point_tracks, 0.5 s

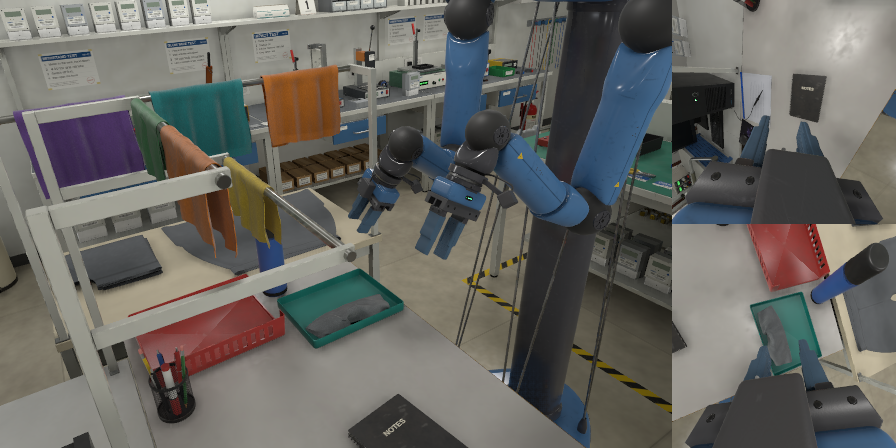R 56 -7 1169, -43 75 50, -39 -66 65, 41. L 175 44 876, -38 91 18, 77 21 60, 40. Base. Camera 834, -5 -89 -45
0: (382.2, 180.5, 1.108)
1: (363.9, 228.7, 1.149)
2: (353.2, 212.0, 1.189)
10: (460.8, 186.2, 0.854)
11: (442.9, 250.4, 0.894)
12: (421.1, 244.5, 0.857)
base: (0.000, 0.000, 0.000)

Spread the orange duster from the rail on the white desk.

0: (387.0, 171.4, 1.097)
1: (367.5, 221.4, 1.128)
2: (351.4, 204.1, 1.162)
10: (462.1, 177.6, 0.853)
11: (441.3, 242.5, 0.889)
12: (419.2, 233.6, 0.850)
